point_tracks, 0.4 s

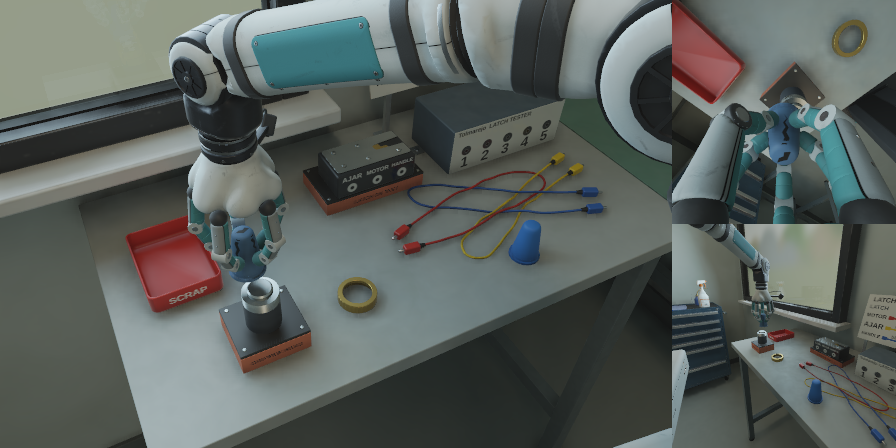R -113 29 752, 0 73 68, 31 65 -69, 29, tips 0 -23 147, 22 -7 146, 13 18 147, -13 18 147, -21 -7 147. Base. Camera 702, 0 -73 -69
0: (232.1, 169.2, 0.670)
1: (239.4, 233.1, 0.769)
2: (247.7, 259.8, 0.735)
3: (0.000, -0.023, 0.147)
4: (0.022, -0.007, 0.146)
5: (0.013, 0.018, 0.147)
6: (-0.013, 0.018, 0.147)
7: (-0.021, -0.007, 0.147)
base: (0.000, 0.000, 0.000)

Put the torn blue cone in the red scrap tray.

0: (177.0, 136.2, 0.705)
1: (191.7, 204.9, 0.799)
2: (195.8, 221.8, 0.775)
3: (0.000, -0.007, 0.139)
4: (0.001, -0.001, 0.135)
5: (-0.001, -0.001, 0.135)
6: (0.001, -0.001, 0.135)
7: (0.001, 0.000, 0.134)
